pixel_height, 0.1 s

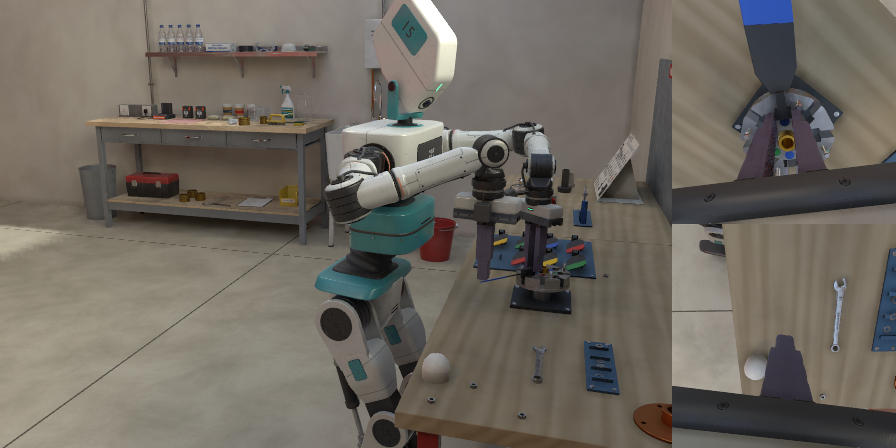R 307 466 1328, 0 100 0, 89 0 -46, 0. L 505 552 1629, 0 100 0, -46 0 89, 20. Base. Camera 651, 0 26 97, 100 1 0

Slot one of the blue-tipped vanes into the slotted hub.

R482272184500500500501 L533266093500500500480
